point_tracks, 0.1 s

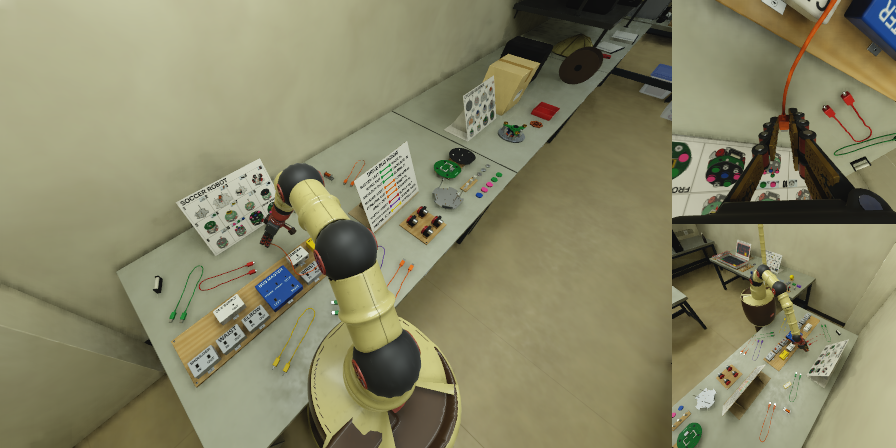R -325 79 1218, -45 56 70, -28 65 -70, 15. Base. Camera 1086, 0 -60 -80
0: (272.6, 225.9, 1.134)
1: (267.2, 237.4, 1.230)
2: (263.7, 242.6, 1.206)
base: (0.000, 0.000, 0.000)

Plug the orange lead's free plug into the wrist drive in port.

0: (271.9, 224.2, 1.124)
1: (266.0, 237.1, 1.215)
2: (264.0, 240.1, 1.201)
